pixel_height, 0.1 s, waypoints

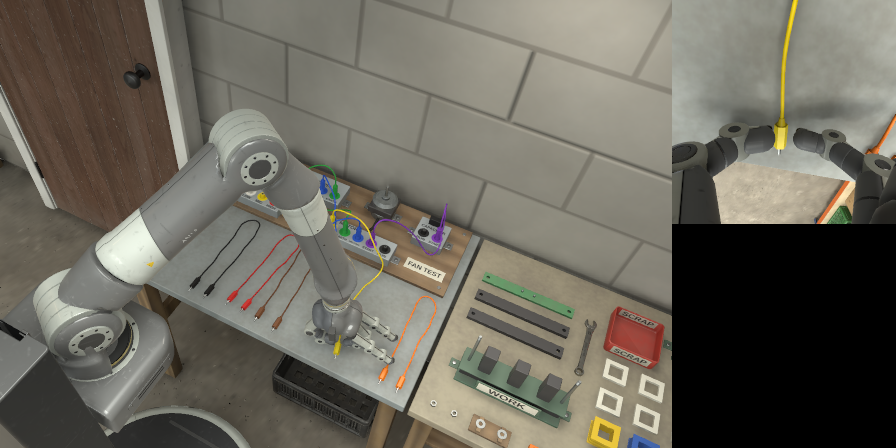R 85 1270 683, 10 99 -2, 98 -10 -19, 16, tips 0 -21 158, 30 125 157, 0 19 160, -30 124 157. Base. Camera 1289, 5 77 64, 100 -6 0

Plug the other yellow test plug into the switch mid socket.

R338344009501499500501t500500500i500499500m500501500r500500500 B500500500
